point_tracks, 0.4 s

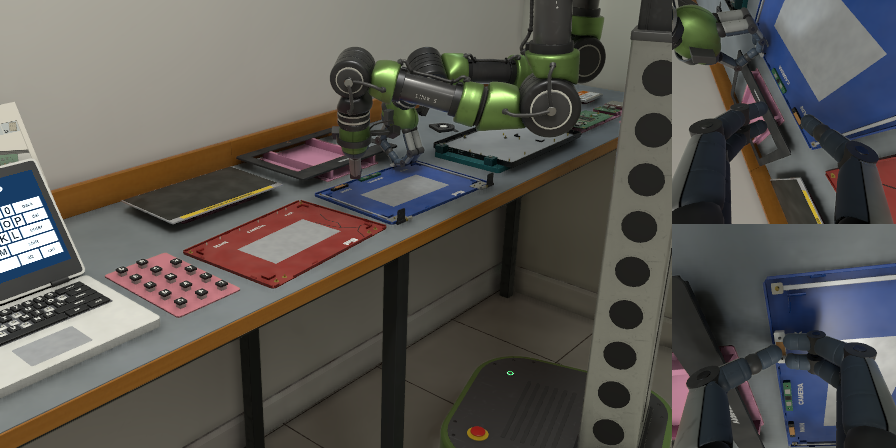R 140 -135 1827, 0 92 40, 70 29 -66, 1, tips 0 -11 129, 12 8 130, -12 8 130. L 45 -135 1631, 9 29 95, -6 96 -29, 36, tips 0 28 145, 12 -26 146, -12 -26 146. Base. Camera 605, -1 -92 -39
0: (398.8, 111.2, 1.779)
1: (393.6, 161.9, 1.834)
2: (400.7, 164.2, 1.820)
3: (0.000, -0.011, 0.129)
4: (0.012, 0.008, 0.130)
5: (-0.012, 0.008, 0.130)
10: (353.6, 131.8, 1.517)
11: (356.7, 168.9, 1.623)
12: (358.2, 142.6, 1.639)
13: (0.000, 0.028, 0.145)
14: (0.012, -0.026, 0.146)
15: (-0.012, -0.026, 0.146)
base: (0.000, 0.000, 0.000)

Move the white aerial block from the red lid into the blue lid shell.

0: (398.8, 114.0, 1.782)
1: (393.8, 164.6, 1.837)
2: (400.5, 166.7, 1.823)
3: (0.000, -0.006, 0.126)
4: (0.012, 0.006, 0.129)
5: (-0.012, 0.005, 0.129)
